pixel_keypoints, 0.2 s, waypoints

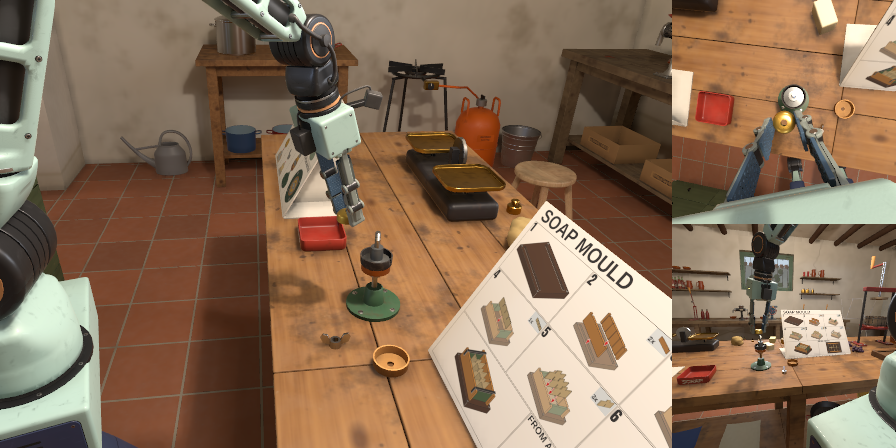R 17 -28 848, 23 78 59, 52 41 -74, 37. Camera 577, 3 -88 -47

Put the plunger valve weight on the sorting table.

R469402518485490499490496531
